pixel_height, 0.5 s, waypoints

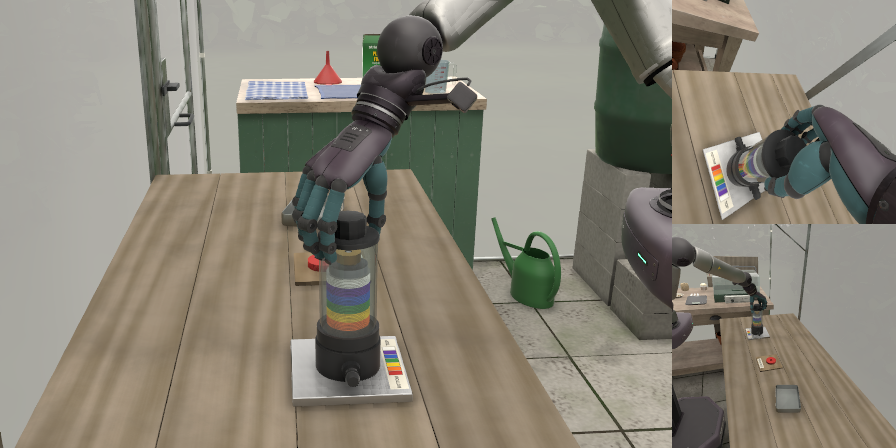R 16 323 816, 0 100 1, -71 1 -70, 63, tips 14 7 125, 21 85 125, 4 85 125, -13 78 122, -28 80 109. Base. Camera 499, 0 35 94, 100 0 0

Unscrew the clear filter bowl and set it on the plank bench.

R350238178499365499485t500512500i500492500m500493499r500498500l500500500 B500500500
